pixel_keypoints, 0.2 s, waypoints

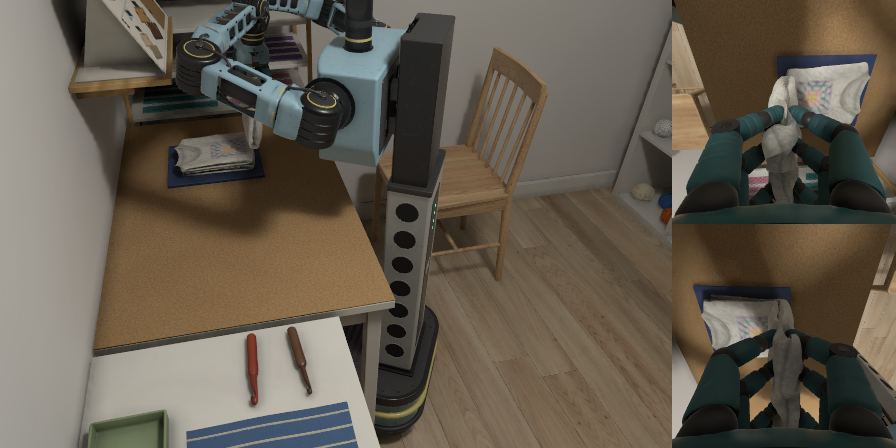R -244 -421 1599, -5 81 58, 97 -10 22, 2, tips 18 -10 128, 19 8 128, -19 9 128, -19 -9 129. L -221 -358 1516, -6 80 60, -98 7 -19, 2, tips 18 11 128, 19 -6 127, -19 -10 128, -19 9 129. Base. Camera 1640, 0 -80 -60

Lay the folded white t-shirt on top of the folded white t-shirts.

R412215500412279500417278499t500518491i500473482m500471482r500529480 L416235500416301500421301499t500481490i500526482m500530480r500470479 B500500500
